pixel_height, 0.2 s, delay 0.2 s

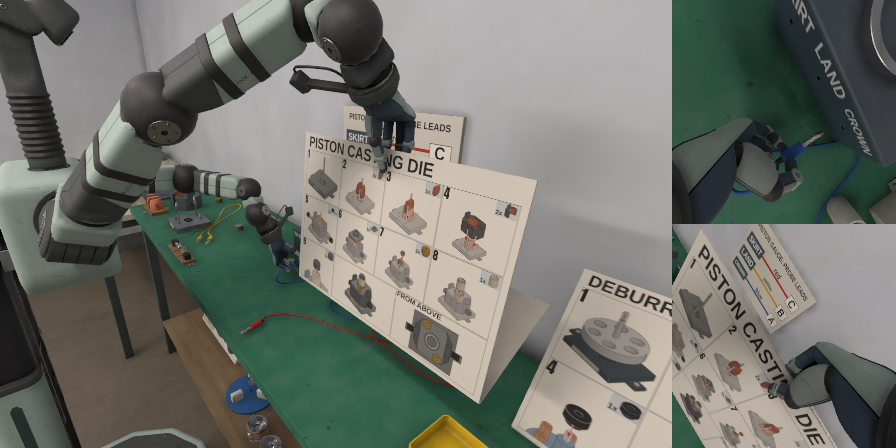R 75 123 542, 5 100 5, 62 -7 78, 0, tips 13 32 104, 18 42 106, 4 40 103, -9 38 101. L -98 524 956, 83 43 -36, 30 -88 -36, 3, tips 16 -28 90, 16 -49 91, 5 -38 52, -8 -36 47. Base. Camera 570, 0 38 93, 100 0 0

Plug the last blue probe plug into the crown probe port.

R385162448500500500500t503538475i496474485m500487491r500497498 L302266044499495503497t501491496i501508496m500500501r500500500 B500500500
